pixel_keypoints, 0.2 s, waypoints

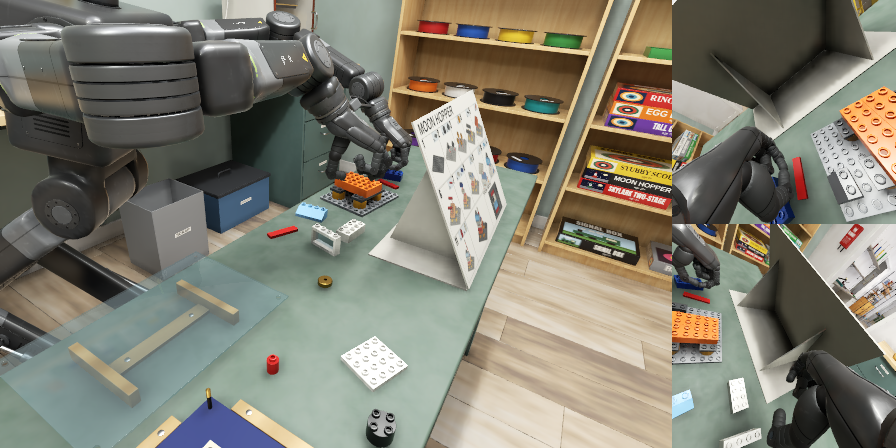R 38 -76 711, -7 87 48, 98 -2 19, 24, tips 17 19 106, 16 74 108, 6 43 74, -10 40 66, -22 39 59. L 146 -144 1045, -8 87 48, -86 -30 40, 0, tips 18 -40 106, 19 -51 108, 6 -44 69, -10 -41 61, -21 -40 55. Base. Camera 1173, 8 -87 -49

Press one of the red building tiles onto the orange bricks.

R526338500510437501530437500t500500500i500500500m500500499r500500500l501500499 L559364510t500499499i501503499m500500500r500500501l500500500
